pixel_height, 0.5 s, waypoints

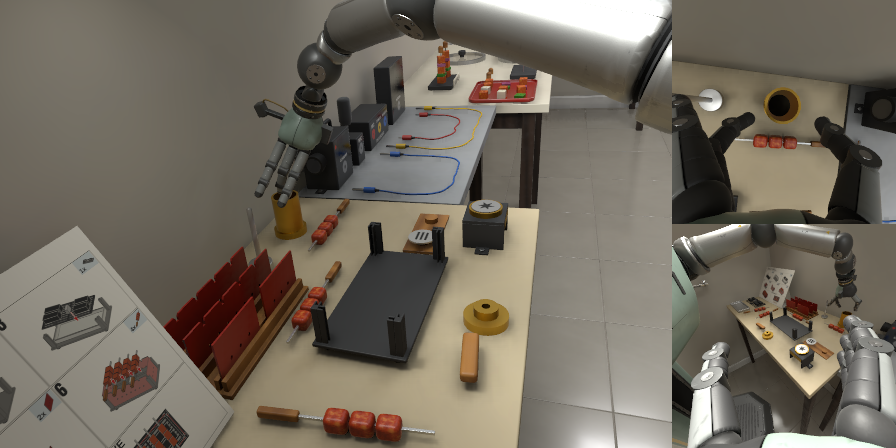R 462 202 959, -83 16 -53, -54 -2 84, 126, tips 0 -75 145, 23 74 147, 0 74 147, -23 74 147. L -137 385 979, -38 90 21, 32 -9 94, 70, tips 0 46 145, 23 -100 132, 0 -42 147, -23 -100 132. Base. Camera 515, -6 46 89, 99 12 0

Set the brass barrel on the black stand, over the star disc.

R617040313500500500500 L285181115493520510501t500500500i500497497m500498500r500497497
